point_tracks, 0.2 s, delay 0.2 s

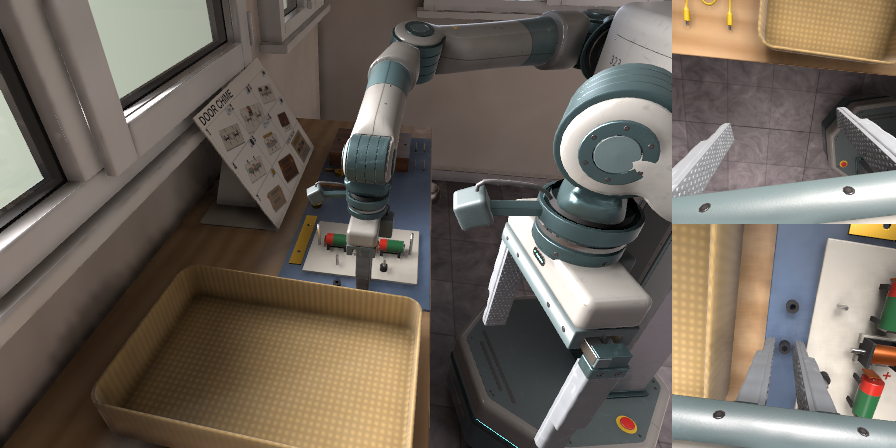R 52 109 802, 1 80 60, 19 -59 78, 23. L 187 146 432, 1 80 60, -6 -60 80, 128. Base. Camera 1351, 0 -80 -60
0: (364.9, 230.5, 0.730)
1: (361.0, 288.9, 0.786)
2: (364.1, 273.0, 0.819)
10: (555.7, 282.2, 0.360)
11: (493.4, 311.4, 0.491)
12: (554.3, 440.9, 0.373)
base: (0.000, 0.000, 0.000)

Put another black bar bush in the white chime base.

0: (365.1, 234.5, 0.737)
1: (361.2, 292.2, 0.792)
2: (364.2, 276.2, 0.826)
10: (555.7, 281.9, 0.360)
11: (493.4, 311.1, 0.491)
12: (554.3, 440.5, 0.373)
